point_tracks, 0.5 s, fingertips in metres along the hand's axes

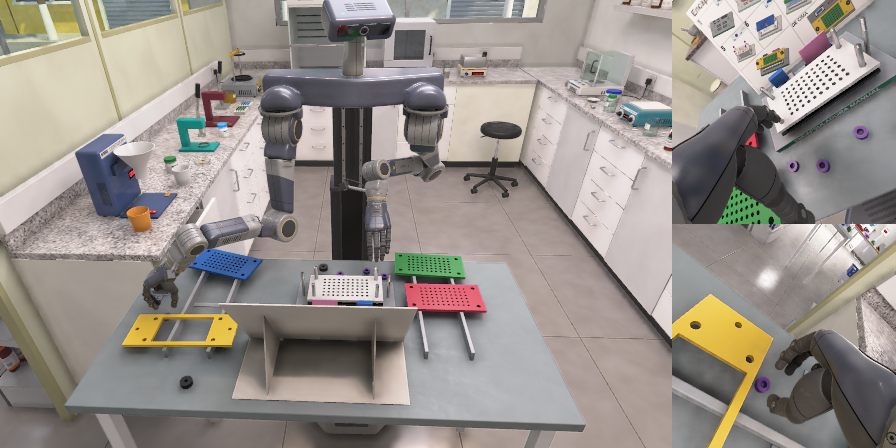R -488 226 1185, 2 85 53, -100 0 3, 33, tips 15 23 125, 24 71 126, 6 71 125, -10 41 66, -21 39 59. L 112 70 1309, 3 85 53, 3 -53 85, 96, tips 16 21 119, 21 -114 119, 4 -115 120, -13 -115 117, -28 -112 97. Base. Camera 854, -2 -85 -52
0: (153.5, 269.0, 1.122)
1: (173.0, 302.4, 1.184)
2: (154.7, 302.3, 1.186)
3 thumb: (0.015, 0.023, 0.125)
4 index: (0.024, 0.071, 0.126)
5 middle: (0.006, 0.071, 0.125)
6 ring: (-0.010, 0.041, 0.066)
7 little: (-0.021, 0.039, 0.059)
10: (371.5, 212.2, 1.245)
11: (369.9, 234.9, 1.358)
12: (371.5, 256.1, 1.260)
13 thumb: (0.016, 0.021, 0.119)
14 index: (0.021, -0.114, 0.119)
15 middle: (0.004, -0.115, 0.120)
16 ring: (-0.013, -0.115, 0.117)
17 little: (-0.028, -0.112, 0.097)
base: (0.000, 0.000, 0.000)

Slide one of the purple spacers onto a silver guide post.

0: (154.6, 277.9, 1.129)
1: (174.2, 310.7, 1.191)
2: (155.5, 310.6, 1.193)
3 thumb: (0.015, 0.022, 0.125)
4 index: (0.024, 0.072, 0.125)
5 middle: (0.006, 0.072, 0.125)
6 ring: (-0.010, 0.040, 0.066)
10: (371.5, 212.3, 1.245)
11: (369.9, 234.9, 1.358)
12: (371.5, 256.1, 1.259)
16 ring: (-0.013, -0.115, 0.116)
17 little: (-0.028, -0.112, 0.098)
